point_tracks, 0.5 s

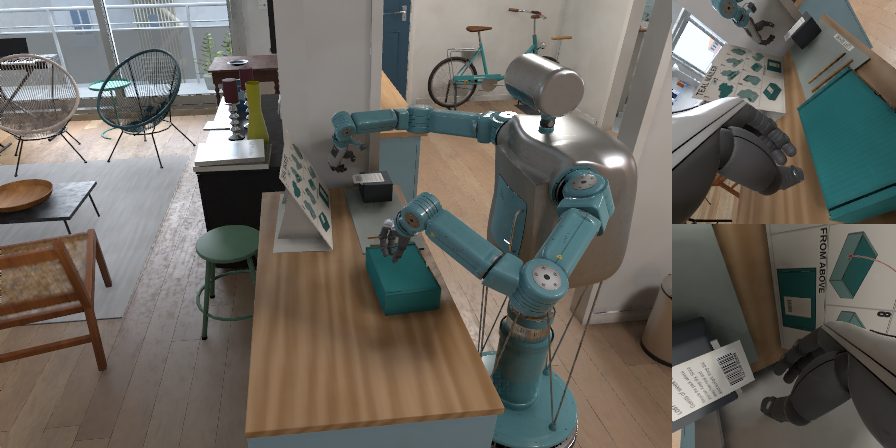R 44 -223 1838, 45 14 88, -73 63 27, 29, tips 15 25 124, 21 69 125, 4 70 125. L 144 78 1275, -9 83 54, 37 54 -76, 13, tips 15 -33 125, 21 -61 125, 4 -61 126. Base. Camera 1737, -2 -86 -50
0: (332.2, 154.1, 1.732)
1: (351.9, 158.1, 1.831)
2: (342.0, 167.0, 1.845)
3: (0.015, 0.025, 0.124)
4: (0.021, 0.069, 0.125)
5: (0.004, 0.070, 0.125)
10: (399.0, 213.9, 1.209)
11: (394.3, 257.3, 1.262)
12: (388.4, 249.7, 1.287)
13: (0.015, -0.033, 0.125)
14: (0.021, -0.061, 0.125)
15: (0.004, -0.061, 0.126)
base: (0.000, 0.000, 0.000)

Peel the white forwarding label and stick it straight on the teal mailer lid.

0: (331.3, 163.8, 1.748)
1: (352.1, 165.3, 1.844)
2: (343.1, 174.7, 1.859)
3: (0.015, 0.025, 0.125)
4: (0.021, 0.069, 0.126)
5: (0.004, 0.069, 0.124)
10: (399.2, 214.1, 1.209)
11: (394.5, 257.5, 1.262)
12: (388.6, 249.9, 1.287)
13: (0.015, -0.032, 0.125)
14: (0.021, -0.061, 0.126)
